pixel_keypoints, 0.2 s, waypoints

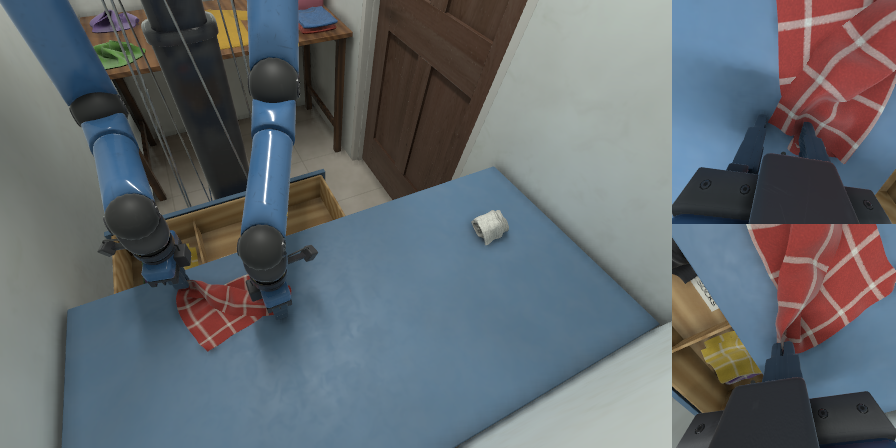R -334 124 709, -3 61 79, 20 78 -59, 2. L -128 174 718, -3 61 79, -40 -73 55, 42. Base. Camera 1444, 2 -61 -79

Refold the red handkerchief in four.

R323539500345580497345589503 L435580503438603500445636505 B500500500
